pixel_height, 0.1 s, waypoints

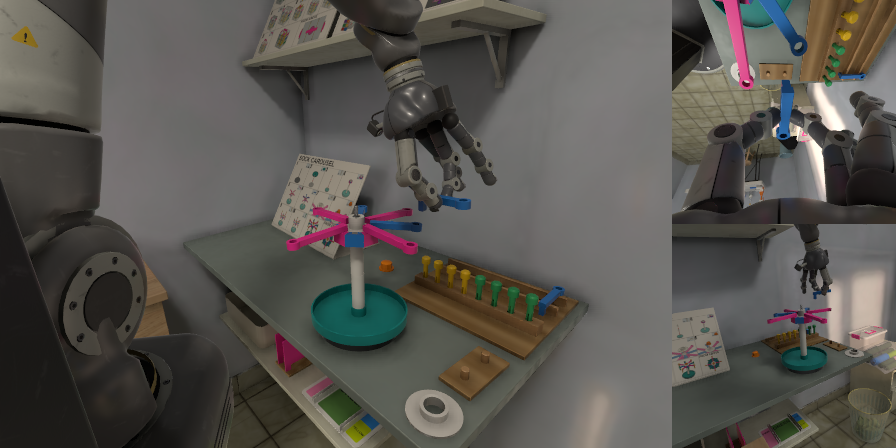R 159 144 541, 28 94 -18, 78 -12 61, 7, tips 0 -15 175, 30 94 176, 0 15 177, -30 97 175. Base. Camera 444, -1 33 94, 100 4 0

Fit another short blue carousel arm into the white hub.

R420190307500522501493t500525487m500461478r500498501 B500500499
